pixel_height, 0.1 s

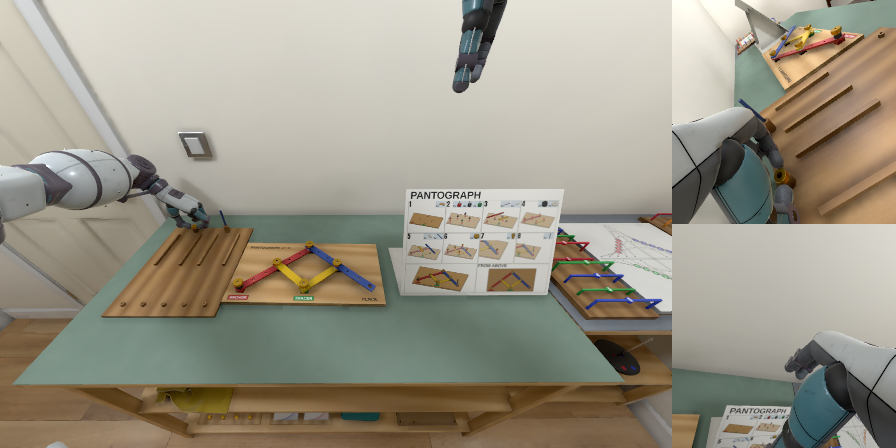R 208 41 433, 0 100 0, 45 0 89, 119, tips 21 -14 152, 30 130 154, 6 130 155. L -529 549 647, 1 100 1, -100 1 2, 14, tips 25 -34 133, 26 -83 135, 8 -54 93. Base. Camera 570, 0 63 77, 100 0 0

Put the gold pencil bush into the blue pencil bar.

R464073528500500500500t500500500i500500500m500500500 L195227021500500500499t500499501i500502500m500500500 B500500500
